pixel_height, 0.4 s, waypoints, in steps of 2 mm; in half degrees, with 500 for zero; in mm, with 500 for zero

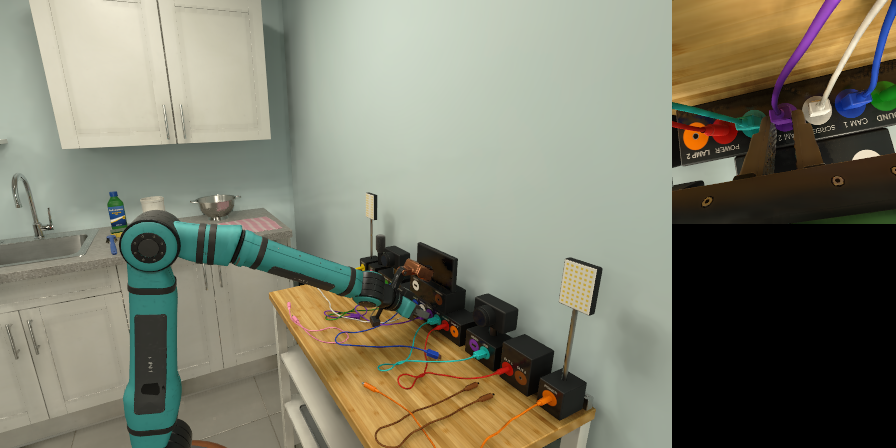R 246 571 1008, 75 55 36, -43 -1 90, 18. Camera 1482, -1 27 96, 100 3 0

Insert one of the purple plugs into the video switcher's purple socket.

R425310455501501498491
